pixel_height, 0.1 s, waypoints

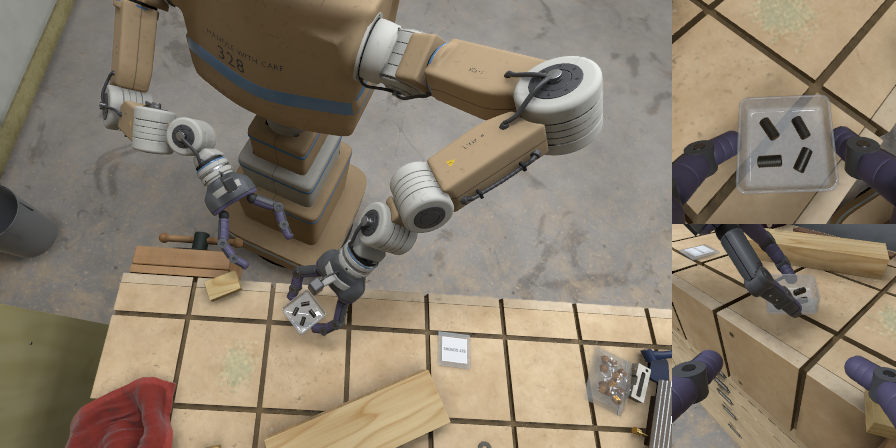R -90 668 204, 56 36 -75, -80 0 -60, 80, tips 0 -48 146, 0 48 146. L -11 686 90, -50 76 -40, -62 0 78, 55, tips 0 37 146, 0 -34 147. Camera 733, 6 93 35, 100 -6 0

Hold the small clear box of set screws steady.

R264246064500500500501t500500501i500500500 L304306031501504500485t500488498i500517497
